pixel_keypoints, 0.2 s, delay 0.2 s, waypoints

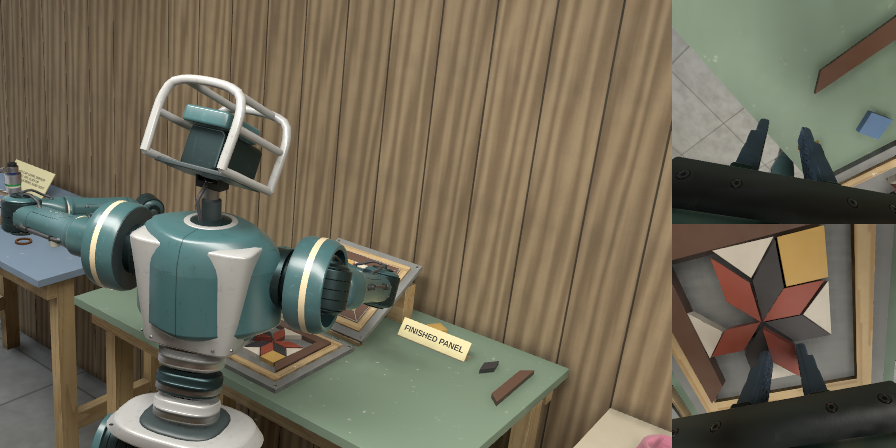R -195 262 1928, -8 94 32, -61 21 -77, 29. L -476 157 2003, -8 94 32, 100 6 6, 36. Base. Camera 923, 8 -94 -32

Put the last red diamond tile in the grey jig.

R423594501426657500415664503 L314524500325591500303589500
